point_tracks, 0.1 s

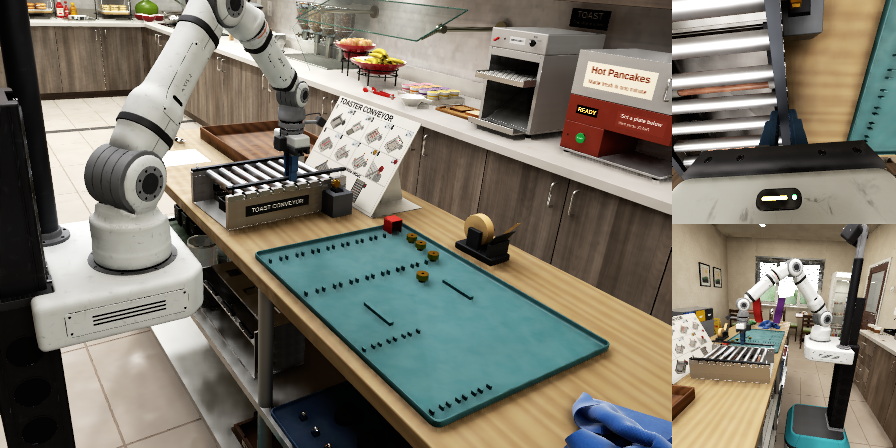R -124 -131 1580, -5 92 39, 59 35 -73, 13. Base. Camera 635, 6 -92 -39
0: (290.5, 132.0, 1.533)
1: (286.2, 173.3, 1.592)
2: (292.7, 176.8, 1.567)
base: (0.000, 0.000, 0.000)

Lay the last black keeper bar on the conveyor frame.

0: (291.0, 132.9, 1.533)
1: (288.0, 174.9, 1.588)
2: (291.9, 177.0, 1.573)
